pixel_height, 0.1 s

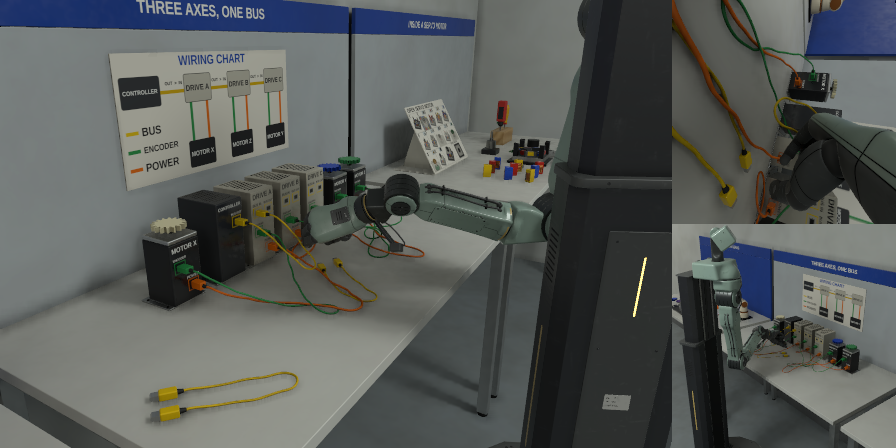R -42 449 1179, -28 58 76, -94 0 -35, 15, tips 19 32 149, 20 80 150, 8 53 89, -13 49 79. Base. Camera 521, 0 32 95, 100 0 0

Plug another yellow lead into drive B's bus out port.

R314248062501505500499t500500500i500500500m500500500r500500499 B500500500
